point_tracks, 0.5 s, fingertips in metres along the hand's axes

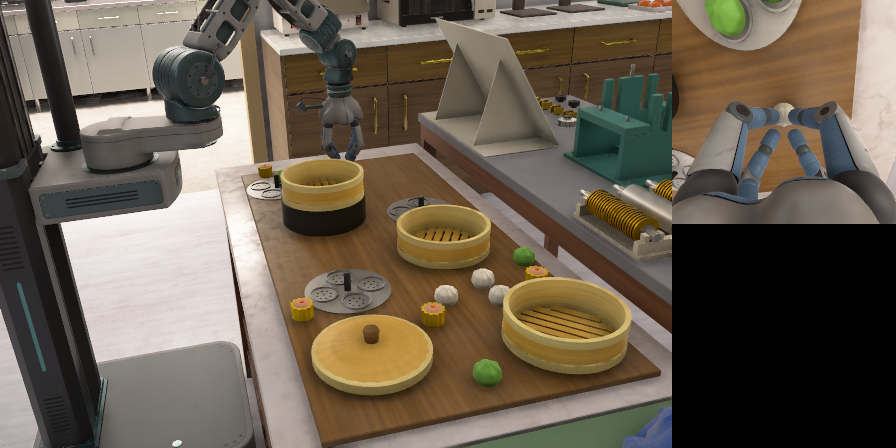R 18 -170 1641, 6 91 42, 67 -34 66, 23, tips 0 -21 157, 21 0 157, 0 21 158, -21 0 157. Base. Camera 1306, -5 -91 -42
0: (339.4, 109.8, 1.591)
1: (336.2, 158.4, 1.627)
2: (347.6, 153.7, 1.655)
3 thumb: (0.000, -0.021, 0.157)
4 index: (0.021, 0.000, 0.157)
5 middle: (0.000, 0.021, 0.158)
6 ring: (-0.021, 0.000, 0.157)
base: (0.000, 0.000, 0.000)

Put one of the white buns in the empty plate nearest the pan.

0: (339.8, 116.4, 1.598)
1: (333.7, 165.9, 1.627)
2: (350.7, 158.7, 1.669)
3 thumb: (0.000, -0.032, 0.157)
4 index: (0.032, 0.000, 0.157)
5 middle: (0.000, 0.032, 0.158)
6 ring: (-0.032, 0.000, 0.157)
